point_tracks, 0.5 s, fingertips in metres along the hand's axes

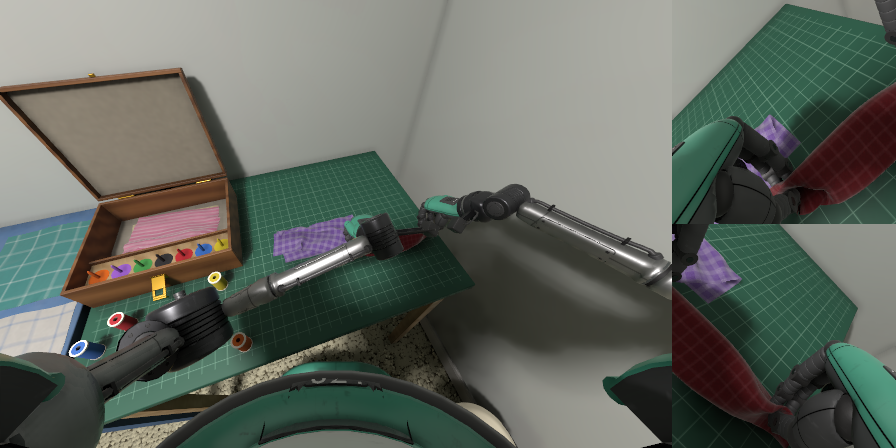R 252 13 629, -2 61 79, -53 -67 51, 0, tips 16 40 124, 21 55 125, 4 54 125, -12 49 122, -27 51 109. L 80 57 595, 1 61 79, 14 78 -61, 1, tips 15 -39 123, 21 -54 125, 4 -56 125, -12 -50 122, -27 -52 109. Base. Head 0 48. Camera 549, 0 -61 -79
0: (441.7, 197.5, 0.534)
1: (427.6, 230.0, 0.624)
2: (422.3, 225.2, 0.634)
3 thumb: (0.016, 0.040, 0.124)
4 index: (0.021, 0.055, 0.125)
5 middle: (0.004, 0.054, 0.125)
6 ring: (-0.012, 0.049, 0.122)
7 little: (-0.027, 0.051, 0.109)
10: (369.9, 215.5, 0.500)
11: (365.9, 247.8, 0.588)
12: (364.1, 241.0, 0.601)
13 thumb: (0.015, -0.039, 0.123)
14 index: (0.021, -0.054, 0.125)
15 middle: (0.004, -0.056, 0.125)
16 ring: (-0.012, -0.050, 0.122)
17 little: (-0.027, -0.052, 0.109)
base: (0.000, 0.000, 0.000)
head: (0.000, 0.839)

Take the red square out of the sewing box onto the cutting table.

0: (445.0, 210.5, 0.527)
1: (430.2, 241.5, 0.616)
2: (424.8, 236.4, 0.626)
3 thumb: (0.016, 0.046, 0.122)
4 index: (0.021, 0.051, 0.124)
5 middle: (0.004, 0.053, 0.125)
10: (372.6, 229.6, 0.492)
11: (368.1, 260.3, 0.581)
12: (366.3, 253.7, 0.593)
13 thumb: (0.016, -0.040, 0.123)
14 index: (0.021, -0.052, 0.124)
15 middle: (0.004, -0.056, 0.124)
